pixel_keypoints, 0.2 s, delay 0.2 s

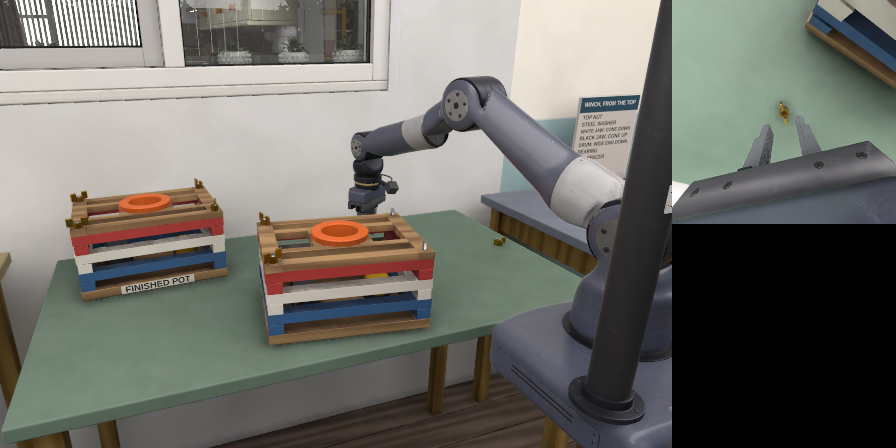R 79 21 1326, 0 94 34, -55 28 -79, 34. Base. Camera 549, 0 -94 -34

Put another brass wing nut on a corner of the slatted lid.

R529457506533519506523528507 B500500500
